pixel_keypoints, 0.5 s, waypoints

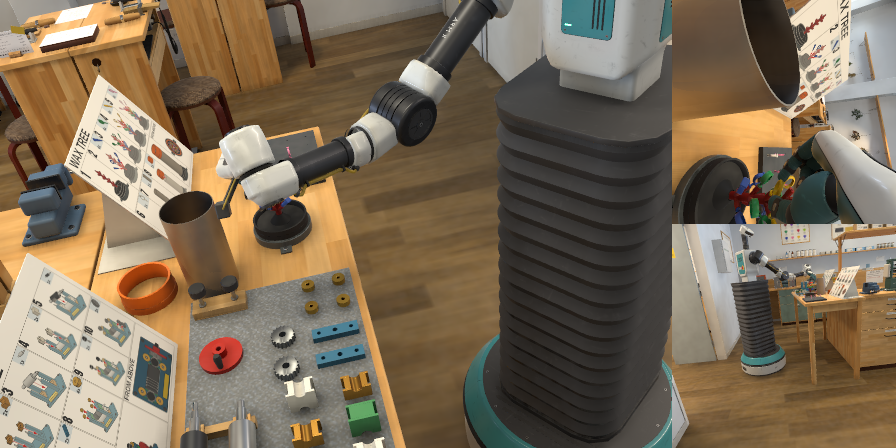R -155 -79 1238, 42 27 87, -83 -27 49, 7, tips 15 31 124, 16 64 125, 7 43 68, -10 42 61, -21 40 55. Base. Camera 1657, -16 -78 -60

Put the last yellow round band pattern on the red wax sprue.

R386407502426441503417437500t500500500i500499500m500500499r500500500l500500499 B500500500
